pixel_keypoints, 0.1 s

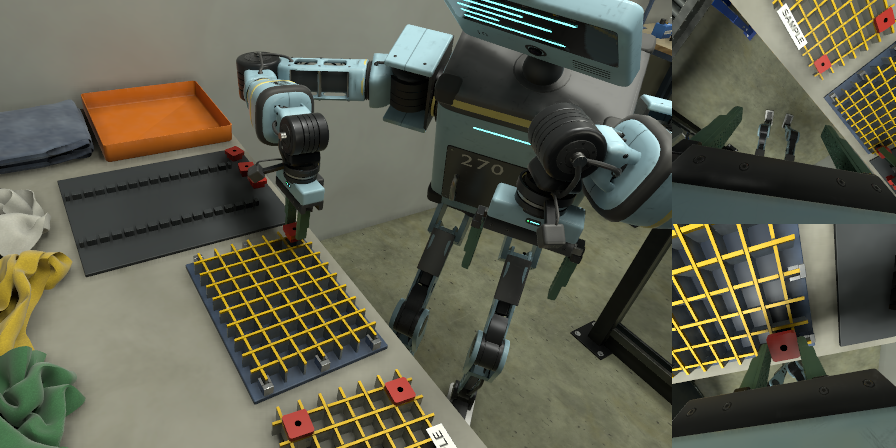R -81 5 1050, -12 79 60, -50 -57 65, 37. L 243 69 728, -10 79 61, -90 -33 28, 110. Base. Camera 730, 10 -79 -61

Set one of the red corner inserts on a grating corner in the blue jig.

R464434506465519509454498502 L701468500
